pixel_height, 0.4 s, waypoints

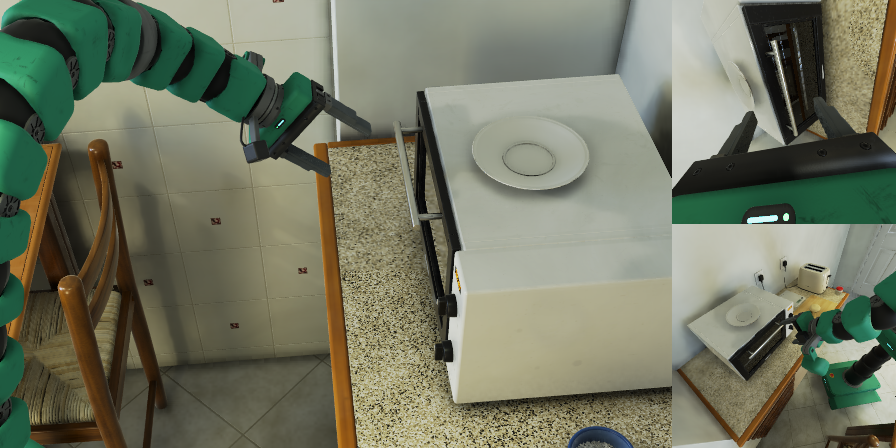R -21 813 985, 76 64 6, -64 76 -4, 80. Camera 1132, -3 70 72, 100 4 0

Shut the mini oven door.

done
